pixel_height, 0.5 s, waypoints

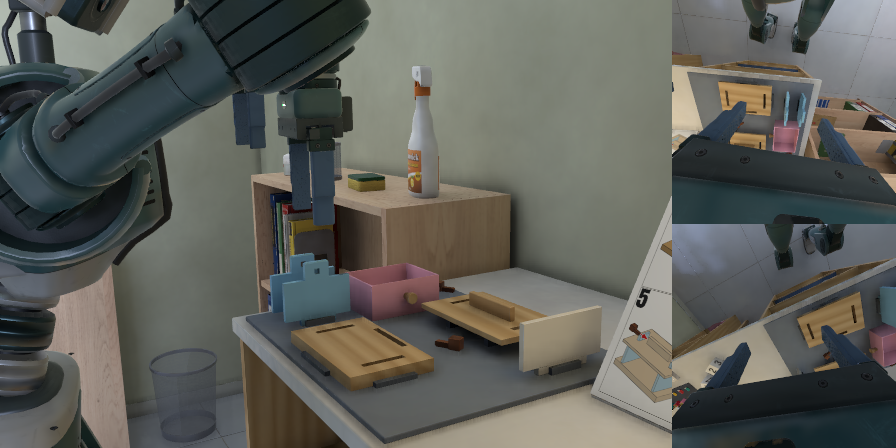R -30 105 691, 0 100 0, -25 0 97, 99. L -123 42 928, 0 100 0, -31 0 95, 100. Base. Camera 347, -1 18 98, 100 4 0

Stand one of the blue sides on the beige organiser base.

R346218224500541500437 L284196215500501500437 B500500500
